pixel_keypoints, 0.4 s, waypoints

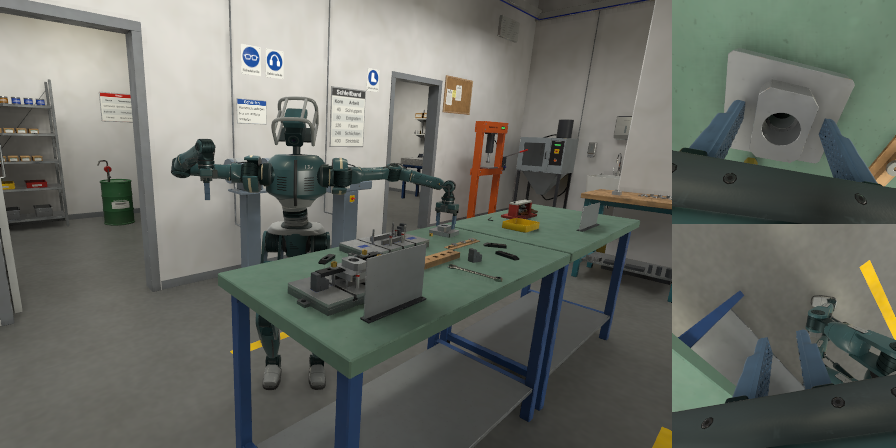R -544 -116 1638, -3 97 23, -30 -23 93, 26. L 577 9 2044, -4 97 22, 74 18 -65, 76. Base. Camera 502, 3 -97 -23

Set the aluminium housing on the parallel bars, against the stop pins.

L609471499615506499598502499 B500500500
